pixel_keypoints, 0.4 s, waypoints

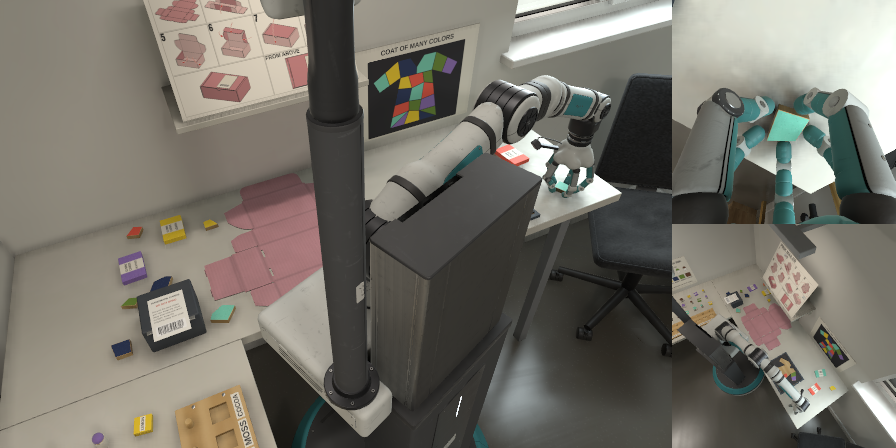R 639 -107 1340, 5 73 68, 98 -18 11, 43, tips 0 -29 147, 29 -9 147, 18 24 147, -17 24 147, -28 -9 147. Base. Camera 1688, -6 -73 -68

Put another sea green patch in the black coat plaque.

R736389500718444501730440499t500508500i494502500m496495500r504495500l508503500 B500500500
